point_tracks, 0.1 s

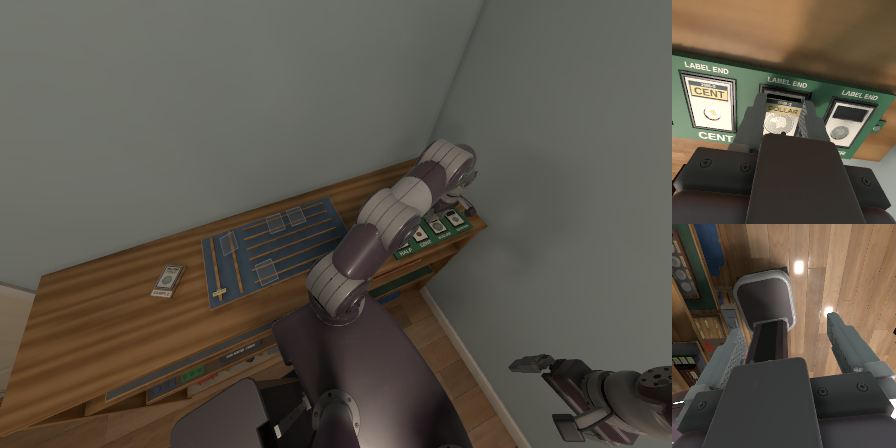R 401 328 435, 0 55 83, 52 71 -47, 94. L 377 -27 857, 0 55 84, 92 -33 22, 40. Base. Head 59 56. Camera 737, 0 -55 -83
0: (602.7, 397.9, 0.335)
1: (514.8, 362.5, 0.462)
2: (571.1, 425.4, 0.408)
10: (446.5, 195.6, 0.757)
11: (439.9, 213.5, 0.864)
12: (427.0, 218.5, 0.851)
base: (0.000, 0.000, 0.000)
head: (1.024, 0.983)

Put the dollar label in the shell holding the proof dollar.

0: (602.6, 397.9, 0.335)
1: (514.8, 362.5, 0.462)
2: (571.1, 425.5, 0.408)
10: (445.7, 196.9, 0.762)
11: (438.9, 214.7, 0.869)
12: (426.6, 219.5, 0.857)
head: (1.023, 0.983)
